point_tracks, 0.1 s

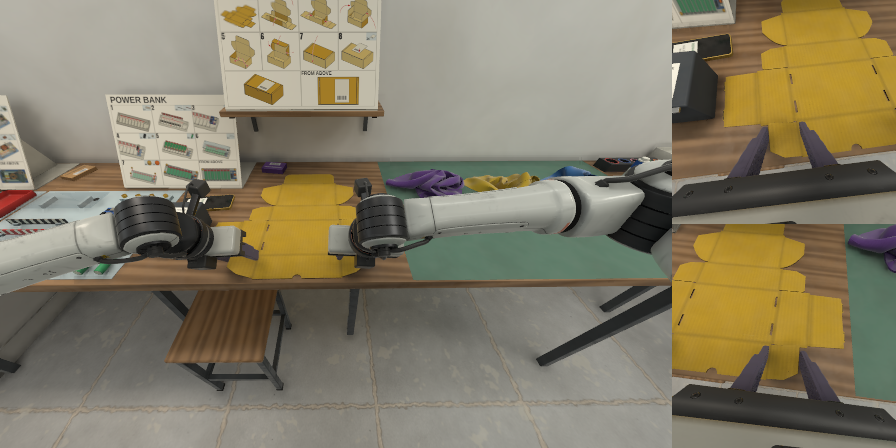R 42 74 539, -6 29 95, 100 5 5, 56. L -228 76 537, 5 29 96, 100 -6 -3, 56. Base. Head 0 43. Camera 455, 0 -73 -68
0: (361.3, 243.6, 0.425)
1: (336.9, 253.2, 0.537)
2: (368.1, 254.5, 0.541)
10: (210.6, 244.9, 0.422)
11: (255.4, 253.6, 0.536)
12: (224.1, 255.5, 0.538)
base: (0.000, 0.000, 0.000)
head: (0.000, 0.750)

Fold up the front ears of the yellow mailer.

0: (358.1, 237.0, 0.411)
1: (330.7, 247.4, 0.521)
2: (362.2, 250.1, 0.529)
10: (210.5, 238.2, 0.409)
11: (259.2, 247.9, 0.520)
12: (228.2, 251.0, 0.526)
